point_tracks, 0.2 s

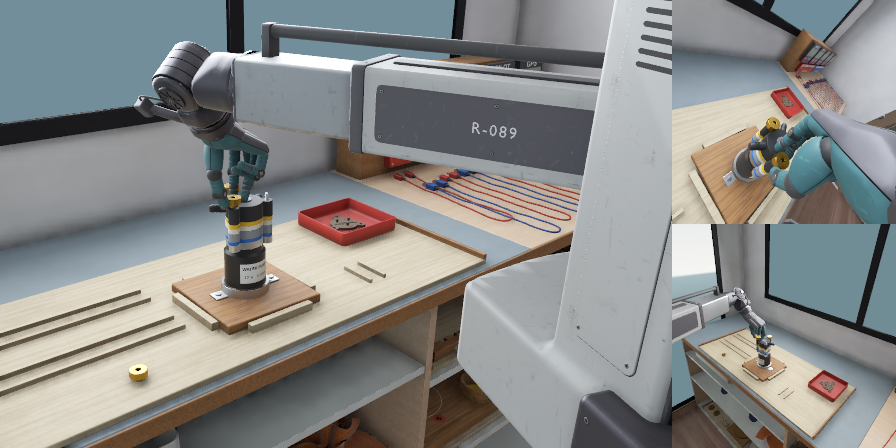R -160 -43 1067, -2 92 38, 45 -33 83, 23, tips 15 28 122, 24 65 123, 6 67 123, -8 29 65, -16 31 57. Base. Camera 572, 3 -92 -38
0: (228.1, 118.3, 1.021)
1: (222.6, 199.4, 1.049)
2: (238.6, 191.2, 1.084)
3: (0.015, 0.028, 0.122)
4: (0.024, 0.065, 0.123)
5: (0.006, 0.067, 0.123)
6: (-0.008, 0.029, 0.065)
7: (-0.016, 0.031, 0.057)
base: (0.000, 0.000, 0.000)

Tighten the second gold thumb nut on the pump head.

0: (228.6, 118.9, 1.021)
1: (230.0, 201.4, 1.044)
2: (232.2, 190.4, 1.089)
3: (0.014, 0.025, 0.121)
4: (0.024, 0.069, 0.123)
5: (0.006, 0.069, 0.123)
6: (-0.008, 0.029, 0.067)
7: (-0.016, 0.031, 0.060)
